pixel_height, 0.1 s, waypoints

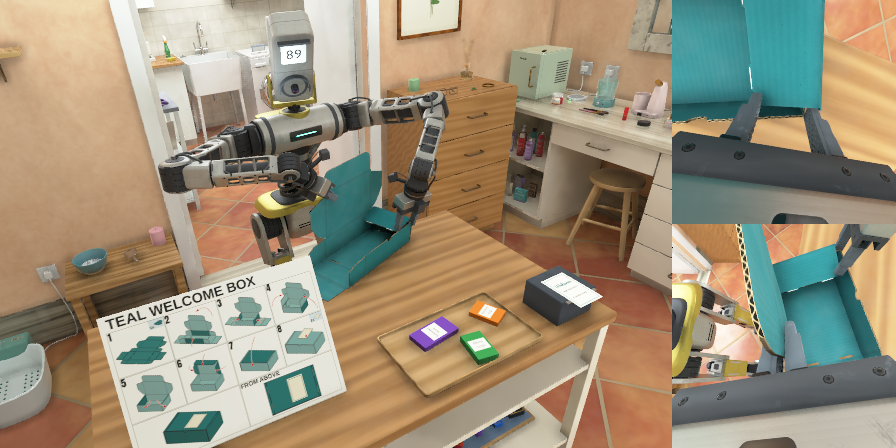R -50 595 1213, 48 70 53, 72 2 -69, 5. L 172 724 1251, -18 96 22, 83 3 56, 51. Base. Camera 800, -3 49 87, 100 6 0

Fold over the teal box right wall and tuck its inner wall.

R329198205493517494496 L405229076502514500500 B500500500
